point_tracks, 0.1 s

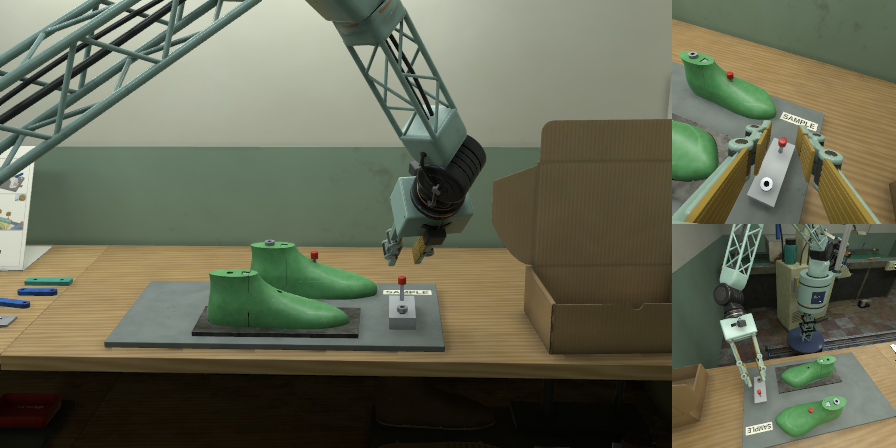R 132 54 1731, -15 43 89, 98 -7 19, 40. Base. Camera 662, -1 -96 -27
0: (419.1, 224.9, 1.623)
1: (389.4, 252.8, 1.725)
2: (419.8, 250.4, 1.736)
base: (0.000, 0.000, 0.000)

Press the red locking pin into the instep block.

0: (418.7, 230.2, 1.633)
1: (389.0, 257.2, 1.734)
2: (419.1, 255.0, 1.746)
